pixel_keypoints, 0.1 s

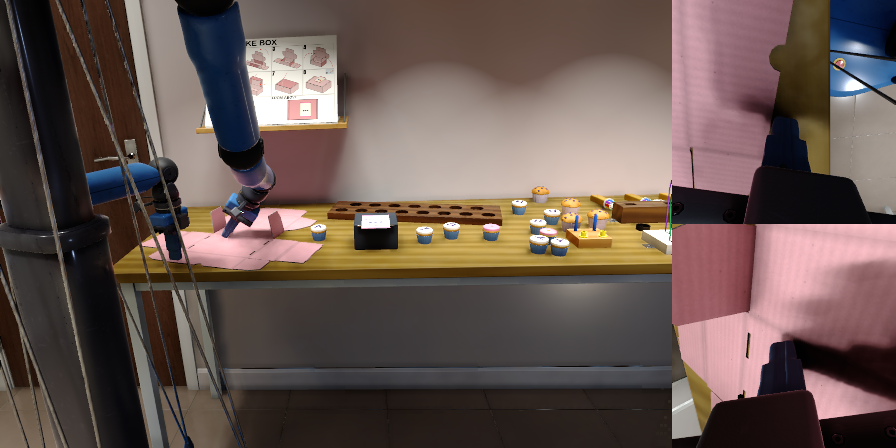R -334 26 1492, -56 70 45, 83 51 24, 0. L -426 82 1293, 4 95 31, -34 30 -89, 0. Base. Camera 493, -4 -95 -31

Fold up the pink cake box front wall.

R409476502389516502394521502 L334485503337552501344545506 B500500500
